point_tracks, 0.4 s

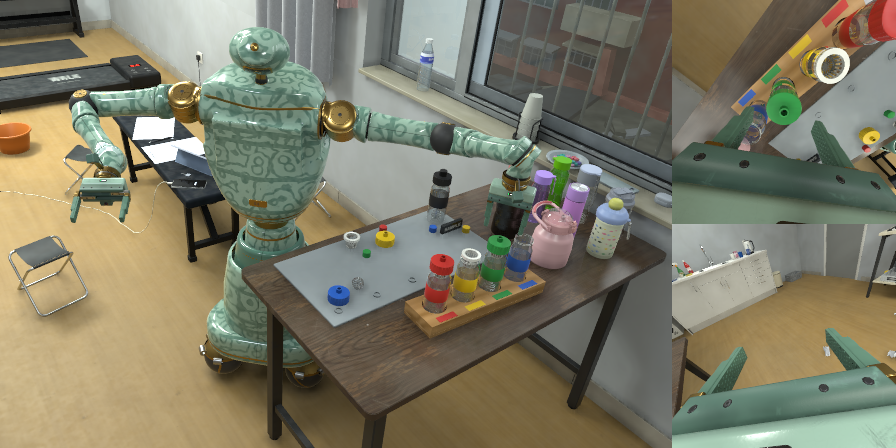R -615 -18 1572, 7 77 -64, -99 1 -10, 110. L 448 4 1623, -7 85 53, -92 -26 30, 81. Base. Camera 1840, 6 -84 -54
0: (104.9, 182.3, 1.648)
1: (122.9, 215.7, 1.578)
2: (70.8, 216.1, 1.565)
10: (513.1, 184.9, 1.560)
11: (484.3, 219.5, 1.638)
12: (522.1, 229.5, 1.608)
base: (0.000, 0.000, 0.000)

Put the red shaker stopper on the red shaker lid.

10: (513.1, 185.0, 1.560)
11: (484.3, 219.5, 1.638)
12: (522.1, 229.6, 1.608)
base: (-0.011, 0.013, -0.004)
